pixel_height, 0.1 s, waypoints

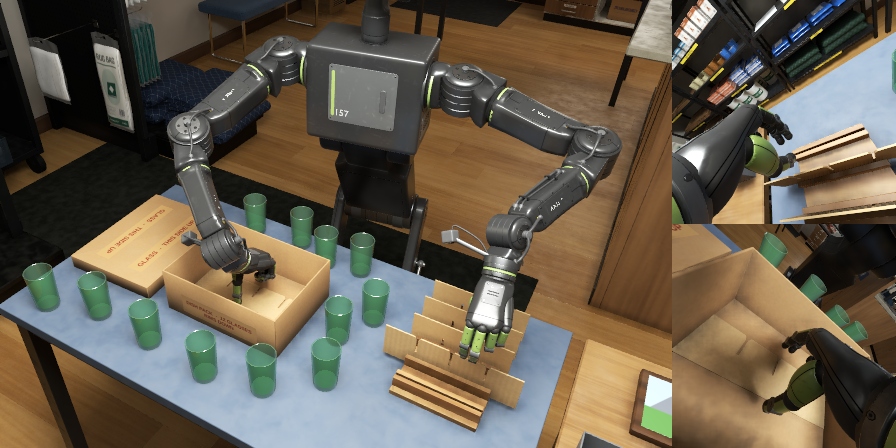R -163 941 1019, 1 100 2, 47 -3 88, 88, tips 15 -5 124, 24 98 125, 7 98 125, -10 40 66, -22 39 60. L 275 828 746, -4 100 -8, 35 9 93, 20, tips 15 -29 124, 24 -64 125, 6 -64 125, -10 -40 66, -22 -39 59. Base. Camera 981, 2 60 80, 100 -3 0

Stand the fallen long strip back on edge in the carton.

R251292020500500500499t500500500i500500500m500500500r500500500l500500500 L470347153499500499501t500501500i500500500m500499500r500500500l500500500 B499500500
